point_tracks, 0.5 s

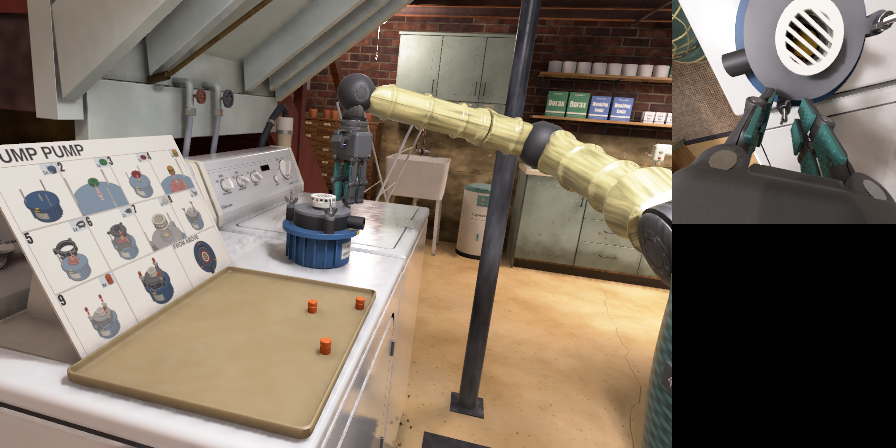R 28 -70 1098, -8 97 24, -68 -23 70, 33. Camera 342, 7 -97 -24
0: (351.3, 142.3, 1.069)
1: (354.8, 195.6, 1.080)
2: (339.2, 191.5, 1.116)

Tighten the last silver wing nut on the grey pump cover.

0: (351.2, 142.2, 1.069)
1: (349.0, 194.3, 1.089)
2: (344.5, 192.6, 1.107)
